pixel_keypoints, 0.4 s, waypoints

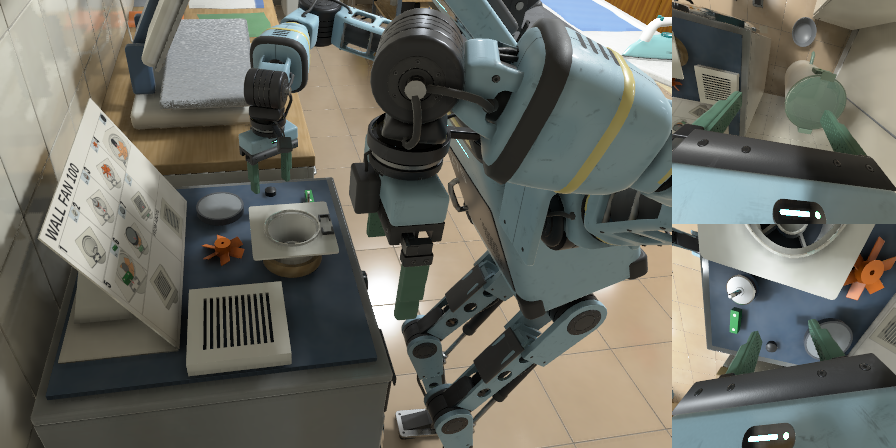R -137 -91 1176, -4 78 62, -77 38 -52, 66. L 55 40 563, -4 78 62, 17 62 -76, 110. Base. Camera 1630, 4 -78 -62

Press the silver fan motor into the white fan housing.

R440360499460427497423445502
